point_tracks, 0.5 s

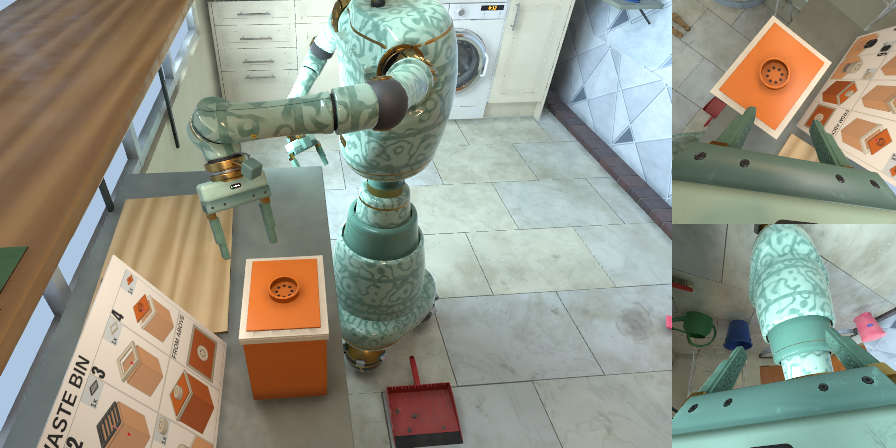R -84 -210 1798, 46 88 14, 70 -46 54, 110. L -152 35 836, 22 94 24, -87 30 -38, 76. Base. Camera 1672, 1 -77 -64
0: (297.7, 138.1, 1.780)
1: (299.8, 173.9, 1.762)
2: (325.1, 160.3, 1.833)
10: (228.9, 176.5, 0.807)
11: (221.6, 252.0, 0.818)
12: (273.2, 234.5, 0.854)
base: (0.000, 0.000, 0.000)

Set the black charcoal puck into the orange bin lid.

0: (297.7, 138.2, 1.781)
1: (299.8, 173.9, 1.762)
2: (325.1, 160.4, 1.833)
10: (228.8, 176.3, 0.807)
11: (221.5, 251.8, 0.818)
12: (273.1, 234.3, 0.854)
base: (0.000, 0.000, -0.249)
